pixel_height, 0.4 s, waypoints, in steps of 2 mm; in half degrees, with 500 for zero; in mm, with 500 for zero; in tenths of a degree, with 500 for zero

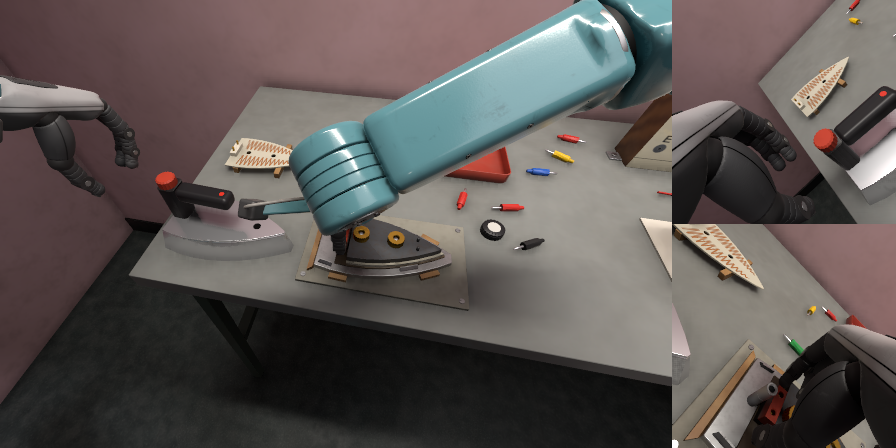R 12 363 286, 0 100 0, 20 0 98, 29, tips 15 16 124, 15 77 125, 6 43 74. L -286 268 306, 0 100 0, -25 0 -97, 38, tips 15 -20 125, 24 -73 126, 7 -74 126. Base. Camera 1205, 0 77 63, 100 0 0

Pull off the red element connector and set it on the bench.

R343229421500500500492t500505500i500495500m500500500 L109170469t500500500i500500500m501500500 B500500500
